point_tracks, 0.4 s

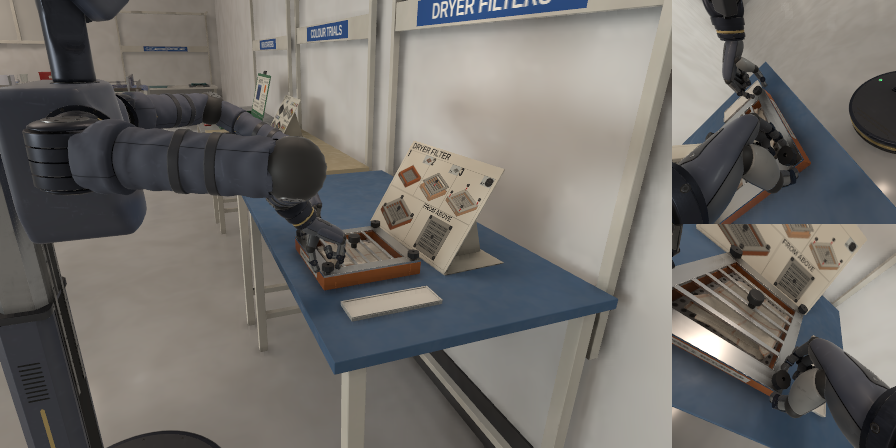R -20 99 1058, 0 94 35, 95 -11 30, 22, tips 15 21 124, 15 72 125, 7 43 72, -10 40 63, -22 40 56. L -98 21 1260, -1 93 36, -24 -35 90, 22, tips 15 -21 124, 15 -73 125, 7 -43 72, -10 -40 62, -21 -39 57. Base. Camera 1388, 0 -93 -36
0: (326.2, 217.0, 1.016)
1: (318.0, 265.8, 1.052)
2: (335.0, 263.3, 1.064)
3: (0.015, 0.021, 0.124)
4: (0.015, 0.072, 0.125)
5: (0.007, 0.043, 0.072)
6: (-0.010, 0.040, 0.063)
7: (-0.022, 0.040, 0.056)
10: (299.7, 189.8, 1.217)
11: (299.3, 227.8, 1.279)
12: (301.9, 233.3, 1.241)
13: (0.015, -0.021, 0.124)
14: (0.015, -0.073, 0.125)
15: (0.007, -0.043, 0.072)
16: (-0.010, -0.040, 0.062)
17: (-0.021, -0.039, 0.057)
base: (0.000, 0.000, 0.000)

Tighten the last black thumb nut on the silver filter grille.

0: (326.7, 216.8, 1.015)
1: (320.8, 267.3, 1.042)
2: (332.8, 261.3, 1.072)
3: (0.015, 0.020, 0.124)
5: (0.007, 0.043, 0.073)
6: (-0.010, 0.041, 0.065)
7: (-0.022, 0.040, 0.059)
10: (299.1, 189.7, 1.216)
11: (295.6, 228.4, 1.274)
12: (305.2, 232.4, 1.246)
15: (0.007, -0.044, 0.074)
16: (-0.010, -0.039, 0.066)
17: (-0.021, -0.038, 0.058)
